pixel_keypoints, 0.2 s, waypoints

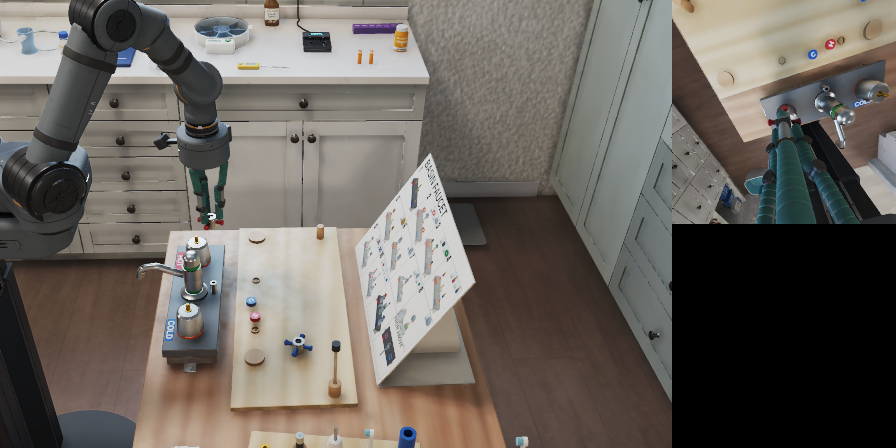R -264 -23 1538, -3 80 60, 49 54 -69, 22. Base. Camera 1093, 4 -80 -60

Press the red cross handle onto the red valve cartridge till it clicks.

R357409495357476492365487498 B500500500
